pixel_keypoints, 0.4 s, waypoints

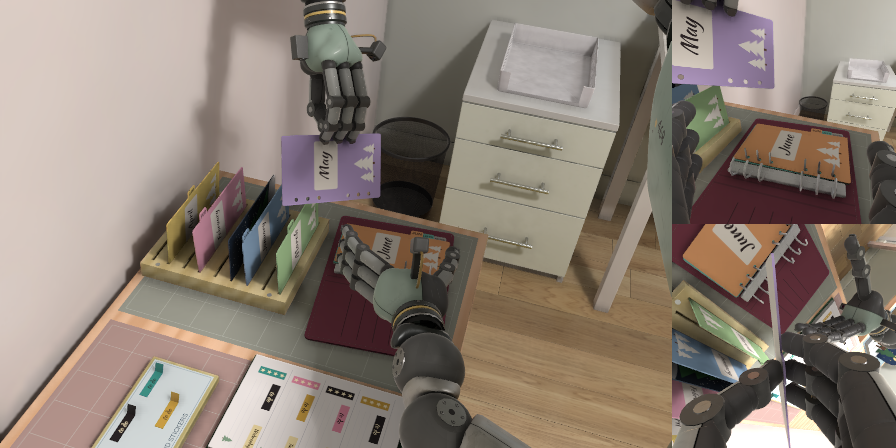R -1 -130 1001, 9 99 5, 58 -1 -81, 0, tips 0 -8 144, 23 6 147, 0 6 146, -23 5 146. L 86 38 966, -6 -51 86, 99 8 12, 126, tips 0 76 145, 23 -74 147, 0 -74 147, -23 -74 147. Base. Camera 747, 6 -77 -63

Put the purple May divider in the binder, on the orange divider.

R528274561529393538536386533t500513493i500490496m500493497r500491496 L575621500613546500509535500 B500499500
